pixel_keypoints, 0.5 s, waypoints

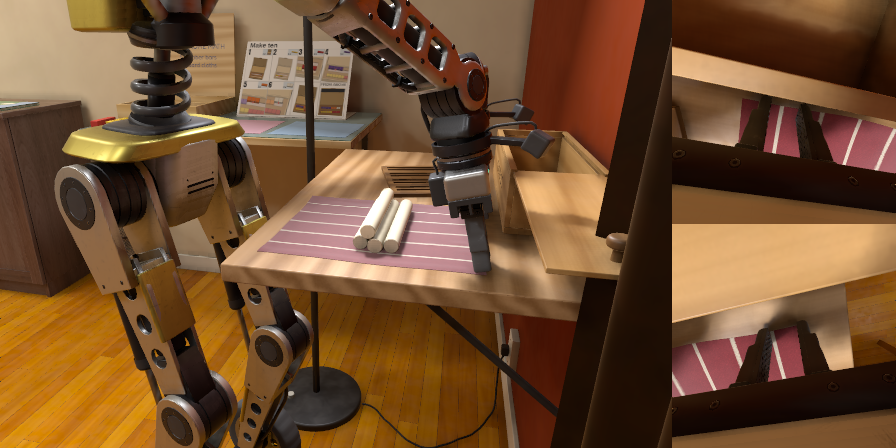R 183 40 618, 24 93 28, -25 34 -91, 29. L 233 -26 791, 24 93 29, -25 34 -91, 28. Base. Camera 271, -1 -94 -35

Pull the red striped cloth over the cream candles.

R626410508642536501642555514 L631370497643485502642473492 B500500500
